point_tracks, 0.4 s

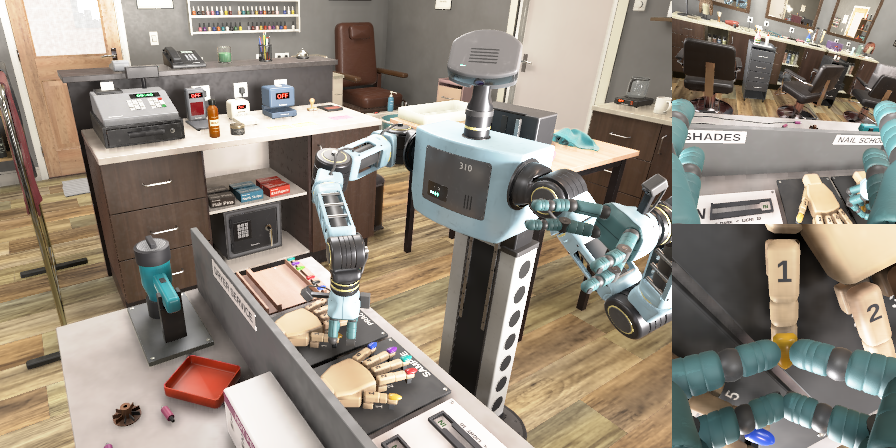R 17 250 1067, -1 88 47, 11 -47 88, 4, tips 19 -9 108, 19 11 109, -19 5 108, -19 -6 108. L 318 27 683, -96 16 -21, -27 -61 74, 112, tips 19 66 131, 19 -66 131, -19 -66 131, -19 66 131. Base. Camera 704, 1 -91 -42
0: (343.6, 292.9, 1.010)
1: (342.1, 341.7, 1.056)
2: (343.2, 334.3, 1.077)
3: (0.019, -0.009, 0.108)
4: (0.019, 0.011, 0.109)
5: (-0.019, 0.005, 0.108)
6: (-0.019, -0.006, 0.108)
10: (635.4, 227.9, 0.708)
11: (536.3, 213.8, 0.732)
12: (594.6, 274.8, 0.634)
13: (0.019, 0.066, 0.131)
14: (0.019, -0.066, 0.131)
15: (-0.019, -0.066, 0.131)
16: (-0.019, 0.066, 0.131)
base: (0.000, 0.000, 0.000)

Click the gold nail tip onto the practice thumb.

0: (343.1, 300.8, 1.019)
1: (341.9, 348.0, 1.067)
2: (342.8, 341.7, 1.084)
3: (0.019, -0.004, 0.105)
4: (0.019, 0.001, 0.102)
5: (-0.019, -0.002, 0.103)
6: (-0.019, 0.002, 0.102)
10: (635.0, 228.3, 0.707)
11: (535.9, 214.2, 0.731)
12: (594.1, 275.3, 0.633)
